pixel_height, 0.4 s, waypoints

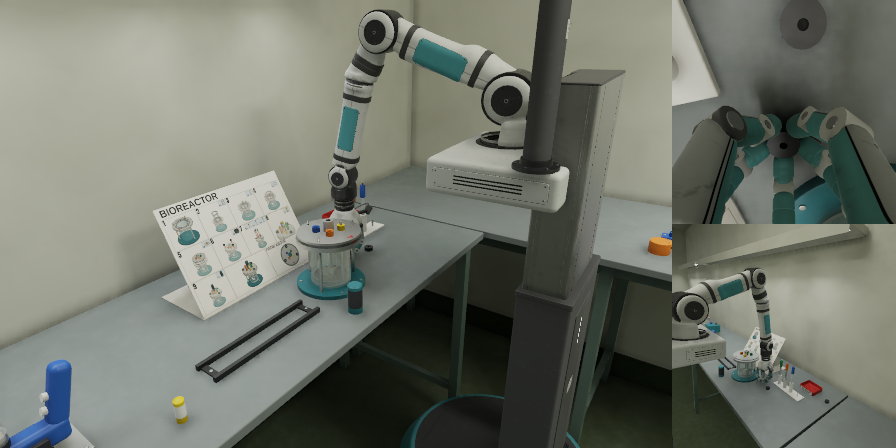R 7 655 1354, 0 100 1, -26 1 -96, 22, tips 0 -18 147, 16 -5 146, 11 15 146, -12 16 146, -19 -6 146. Base. Camera 673, -1 38 92, 100 4 0

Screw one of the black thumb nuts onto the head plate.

R344239062500500500485t500509496i490503494m492490494r507491495l512503494 B500500500
